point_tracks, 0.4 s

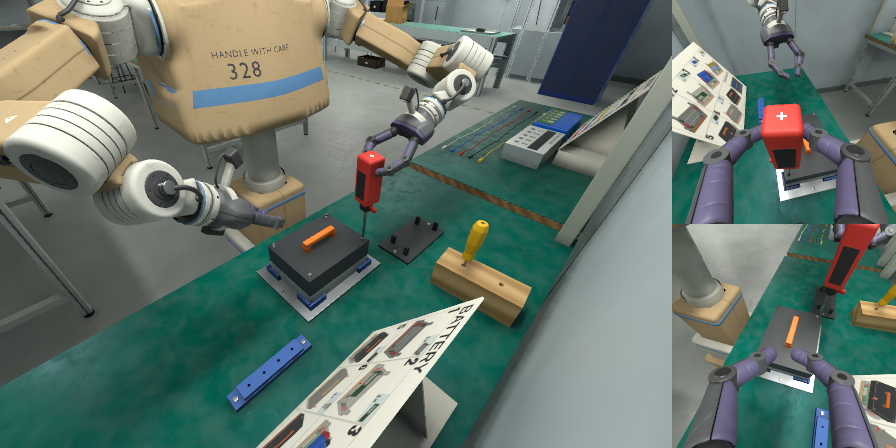R -123 -13 546, 39 9 92, 86 33 -39, 15, tips 0 -16 146, 0 16 146. L 73 -117 599, -73 68 -11, -57 -52 64, 35, tips 0 25 145, 0 -26 146. Base. Camera 578, 2 -78 -63
0: (218.7, 206.9, 0.435)
1: (260.3, 212.6, 0.552)
2: (275.3, 219.0, 0.539)
3: (0.000, -0.016, 0.146)
4: (0.000, 0.016, 0.146)
10: (413.5, 125.7, 0.612)
11: (362.8, 159.0, 0.617)
12: (380.7, 169.8, 0.582)
13: (0.000, 0.025, 0.145)
14: (0.000, -0.026, 0.146)
base: (0.000, 0.000, 0.000)

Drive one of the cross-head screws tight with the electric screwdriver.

0: (218.6, 206.8, 0.435)
1: (260.2, 212.6, 0.552)
2: (275.2, 218.9, 0.539)
4: (0.000, 0.015, 0.146)
10: (413.1, 128.0, 0.615)
11: (364.9, 162.8, 0.616)
12: (378.0, 170.8, 0.590)
13: (0.000, -0.004, 0.132)
14: (0.000, 0.017, 0.123)
